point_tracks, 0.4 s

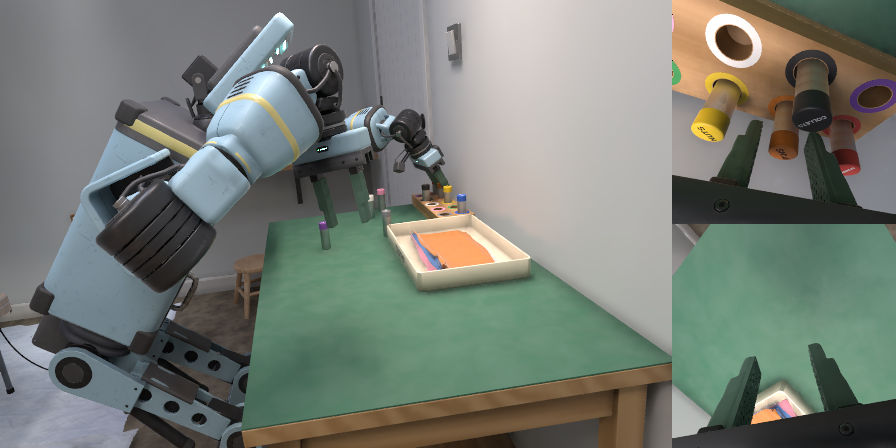R 17 -11 730, 25 94 21, -89 14 44, 45. L 303 -106 1391, 56 75 35, -25 -25 94, 40. Base. Camera 1178, -11 -96 -27
0: (325.9, 136.3, 0.704)
1: (366.7, 212.1, 0.715)
2: (327.5, 218.6, 0.744)
10: (420.7, 151.4, 1.349)
11: (437.2, 183.6, 1.418)
12: (446.6, 187.3, 1.363)
base: (0.000, 0.000, 0.000)

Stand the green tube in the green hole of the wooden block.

0: (325.9, 136.3, 0.704)
1: (366.7, 212.1, 0.716)
2: (327.5, 218.5, 0.744)
10: (419.5, 148.0, 1.346)
11: (436.0, 180.6, 1.415)
12: (445.4, 184.1, 1.359)
